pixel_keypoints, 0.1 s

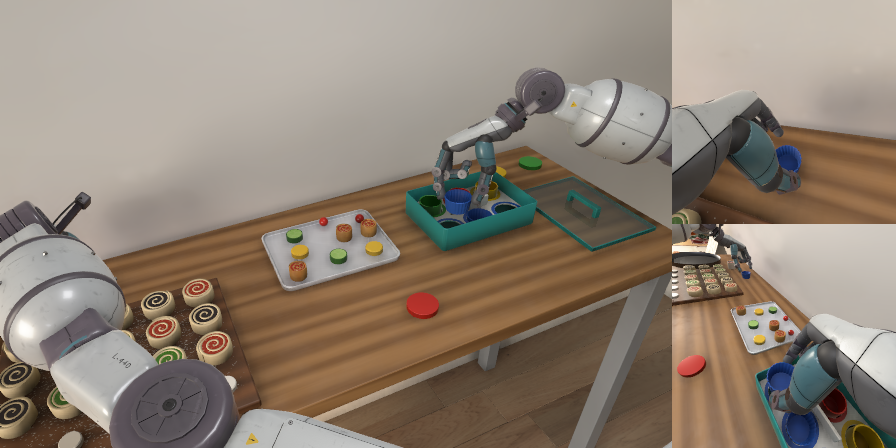R 256 -64 1044, -11 97 22, -92 -19 35, 32, tips 21 21 153, 21 93 155, 9 54 85. L -487 85 986, 29 54 79, 80 32 -51, 46, tips 21 -12 154, 21 -103 155, 9 -54 92. Camera 676, -5 -81 -58

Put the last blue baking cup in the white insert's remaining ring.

R625370507624459511607454505t501505499i501495499m500500501 L209514498264572497244552500t500500500i500500500m500500499
